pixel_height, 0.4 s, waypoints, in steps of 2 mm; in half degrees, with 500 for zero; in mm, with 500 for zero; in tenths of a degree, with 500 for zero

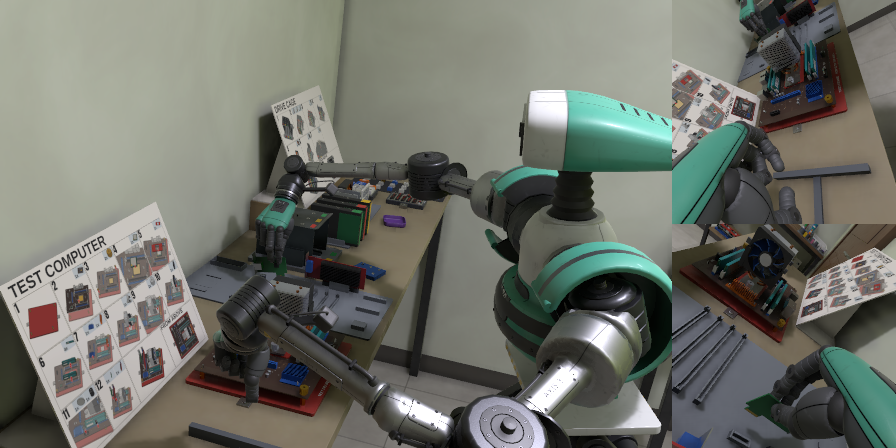R -77 663 1506, -4 99 -10, -33 -11 -94, 0, tips 15 43 124, 25 54 125, 8 55 125, -10 40 59, -21 39 54. L -68 599 865, 1 100 0, 15 0 -99, 8, tips 17 -31 106, 18 -64 108, 6 -44 74, -10 -40 66, -22 -39 60. Base. Camera 1565, 3 35 94, 100 -10 0

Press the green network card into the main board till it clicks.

R248269465501500508500t503523490i496487494m497487493r500500500l501500500 L250391483t499500500i500500500m500500500r500500500l500500500 B500500500
